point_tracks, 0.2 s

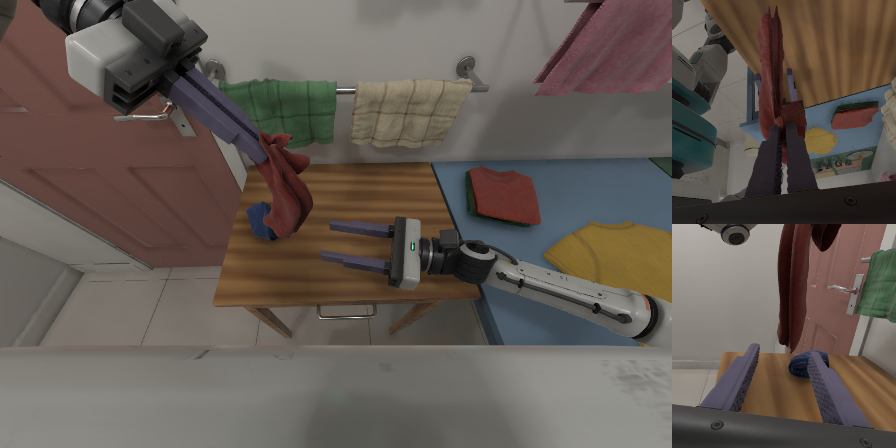R -8 33 448, -97 -14 18, 21 -81 55, 60. L -104 -103 309, 66 53 52, 22 -81 54, 7. Base. Head 0 56. Camera 1327, 0 -56 -83
0: (391.9, 248.9, 0.427)
1: (326.1, 257.2, 0.427)
2: (335.1, 223.3, 0.470)
10: (168.1, 70.7, 0.246)
11: (263.7, 142.1, 0.316)
12: (255.9, 154.3, 0.302)
base: (0.000, 0.000, 0.000)
head: (0.000, 0.978)

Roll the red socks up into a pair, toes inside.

10: (168.1, 70.6, 0.246)
11: (263.5, 142.3, 0.316)
12: (256.1, 154.0, 0.302)
head: (-0.001, 0.975)
